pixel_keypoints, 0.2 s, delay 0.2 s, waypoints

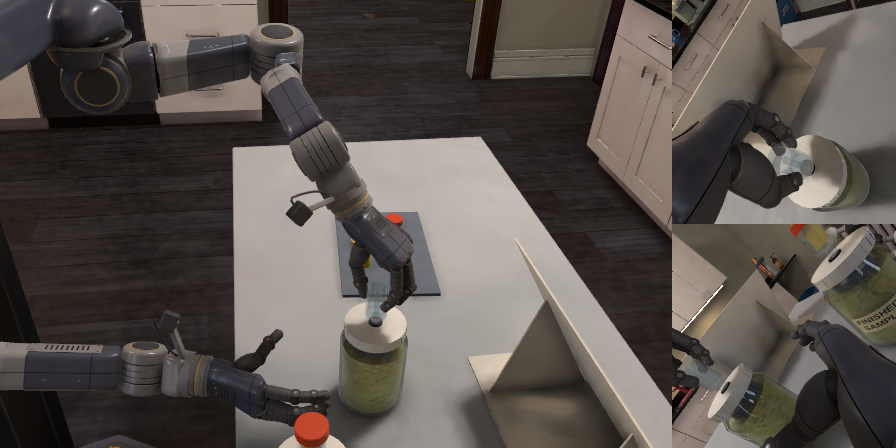R -50 209 965, 86 -24 45, 51 50 -71, 96, tips 15 -26 115, 21 120 115, 4 121 116, -13 120 113, -28 114 95. L 64 109 972, -2 82 57, -87 -30 39, 25, tips 16 -25 124, 26 -63 125, 7 -65 125, -10 -43 56, -22 -42 51. Base. Camera 856, 2 -82 -57

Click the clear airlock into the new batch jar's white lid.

R391749500448670500485745500t500500500i500500500m500500500r500500500l500502497 L545506498532598495550608501t506457480i495521491m498521490r500500500l500500500 B500500500
